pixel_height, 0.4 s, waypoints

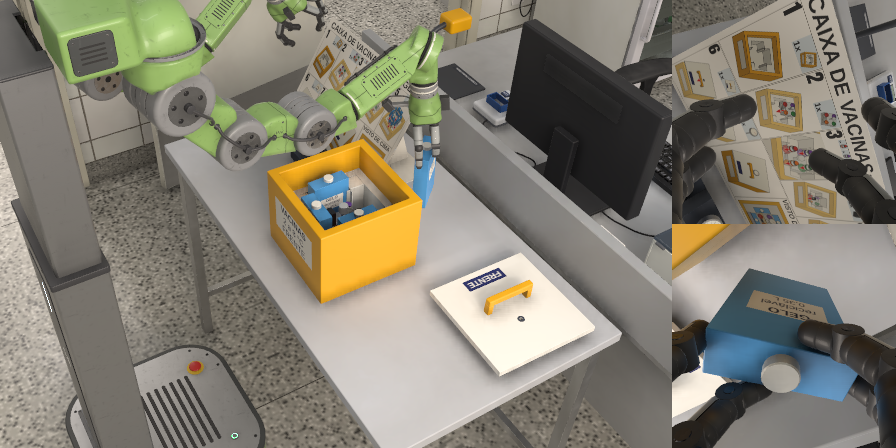R 217 1119 1445, 12 99 -3, 3 3 100, 48, tips 19 -48 146, 18 16 145, -18 45 146, -18 -15 145. L -58 1030 1821, 43 80 42, 86 -51 9, 62, tips 19 53 146, 18 -24 147, -18 -52 146, -18 24 146. Base. Camera 1355, 1 68 73, 100 -1 0

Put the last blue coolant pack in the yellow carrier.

R426146241500500500485t499513499i501493498m501482498r501504499 L306026325500500500501t500500500i500500499m500500500r500500499 B500500500
